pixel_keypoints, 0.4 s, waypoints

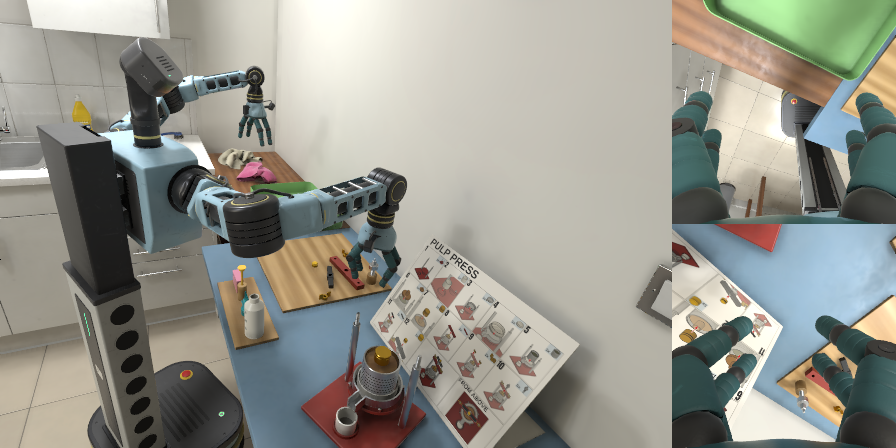R 84 118 893, -10 90 43, -93 -24 28, 50, tips 18 -33 131, 19 33 131, -19 34 131, -19 -33 131. L -308 -326 1430, -10 89 45, 75 36 -56, 112, tips 19 66 131, 19 -66 131, -19 -66 131, -19 66 131. Base. Camera 1508, 10 -89 -45

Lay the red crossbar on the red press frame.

R526499699533554707507555672t500500500i500501500r500500500 L419322500430377500408365500 B500500500
